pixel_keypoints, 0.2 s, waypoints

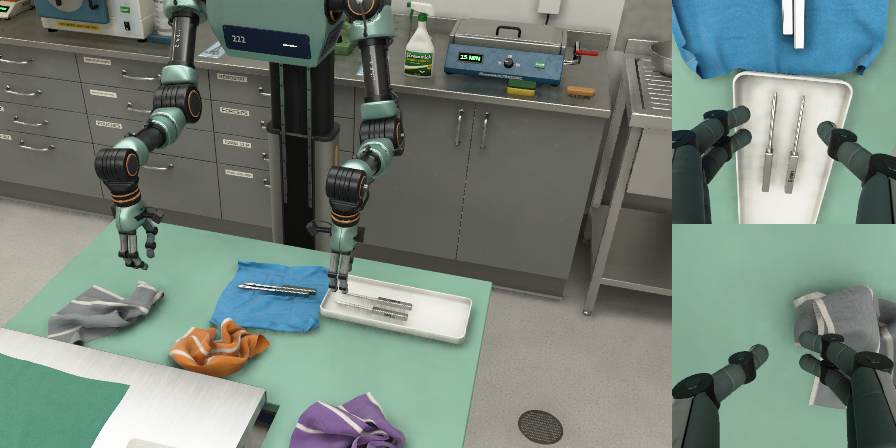R -432 76 1605, 11 85 51, -32 51 -80, 27, tips 0 -23 145, 12 21 147, -12 21 146. L 18 115 1571, -1 83 55, 25 -53 81, 59, tips 0 39 146, 12 -38 147, -12 -37 147. Base. Camera 1884, 1 -84 -55

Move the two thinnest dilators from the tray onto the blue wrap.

R296480500316539502303558498t500500500i500501500m500500500 L527515495529565497519599494t500500500i500500500m500500500 B500500500
